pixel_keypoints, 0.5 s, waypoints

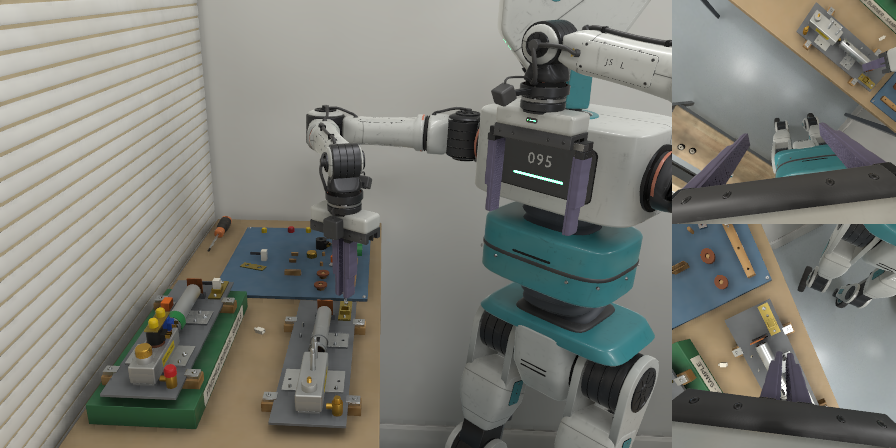R 17 127 1180, 1 93 38, 80 22 -56, 8. L 304 -16 953, 0 93 37, -65 -28 71, 128. Base. Camera 664, 0 -93 -37

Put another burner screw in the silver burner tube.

R507557484501639479512642488 L700372500652466500734503500 B500500500
